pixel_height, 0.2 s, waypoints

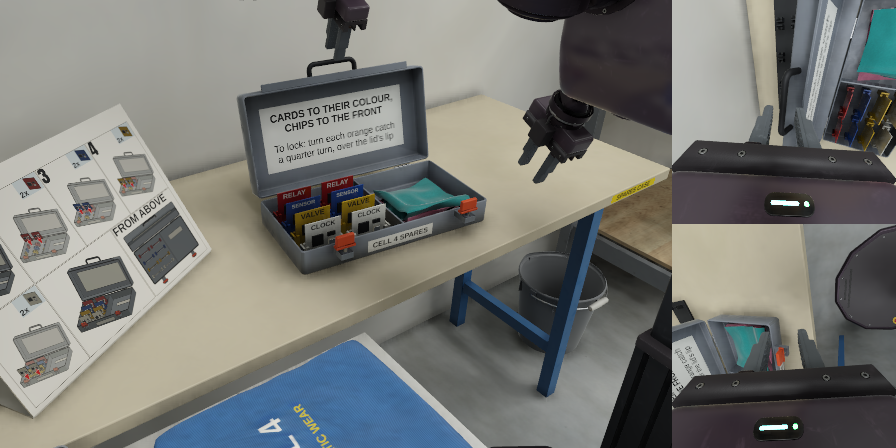R 351 490 972, -17 93 34, 42 38 -83, 35. L -2 335 1179, -16 94 31, 43 34 -84, 28. Base. Camera 638, 0 53 85, 100 0 0

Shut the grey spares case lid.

R532167148500500500500 L334052293 B500500500
